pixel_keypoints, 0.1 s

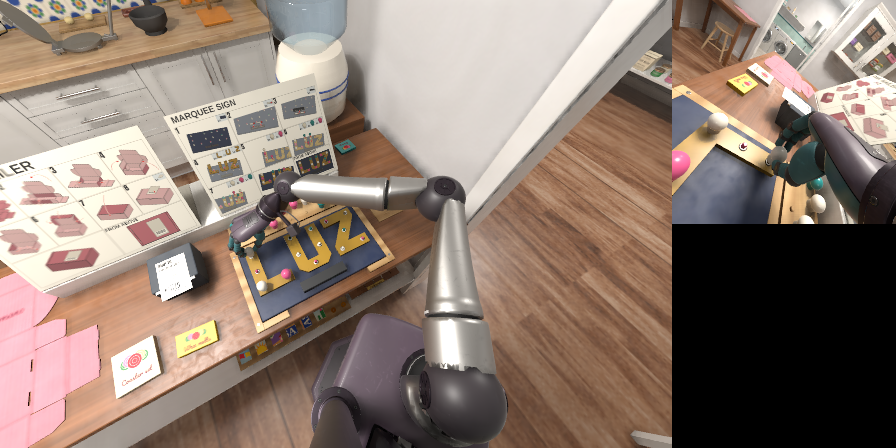R -251 74 710, -23 60 76, -85 26 -46, 19, tips 16 29 124, 24 63 125, 6 62 125, -10 42 56, -22 42 51. Base. Camera 718, 0 -51 -86

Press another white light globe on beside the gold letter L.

R410501510416537504408540513t501518494i498491497m499490496r500500500l501499500 B500500500
